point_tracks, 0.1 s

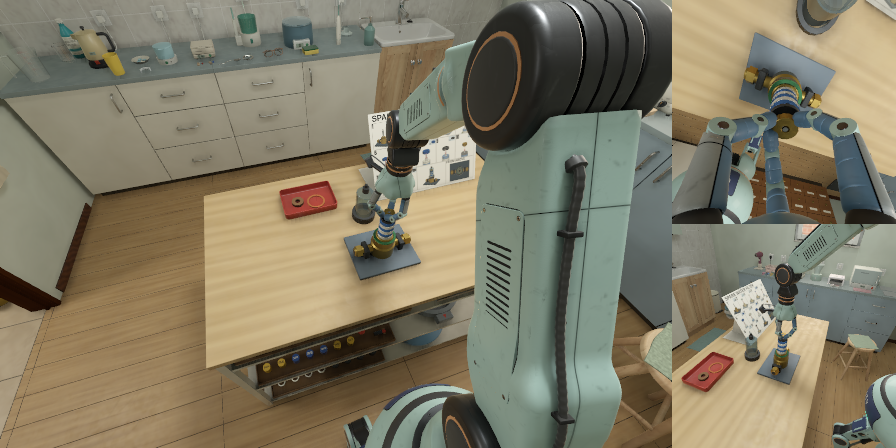R 142 -31 753, 0 63 78, 99 -13 11, 21, tips 0 -18 144, 16 11 145, -16 -9 140. Base. Camera 1553, 0 -63 -77
0: (395.4, 177.8, 0.660)
1: (380.4, 212.6, 0.750)
2: (395.1, 210.6, 0.755)
3: (0.000, -0.018, 0.144)
4: (0.016, 0.011, 0.145)
5: (-0.016, -0.009, 0.140)
base: (0.000, 0.000, 0.000)

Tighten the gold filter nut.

0: (396.3, 177.8, 0.659)
1: (382.6, 212.4, 0.751)
2: (394.7, 210.9, 0.754)
3: (0.000, -0.025, 0.143)
4: (0.017, 0.009, 0.141)
5: (-0.015, 0.000, 0.139)
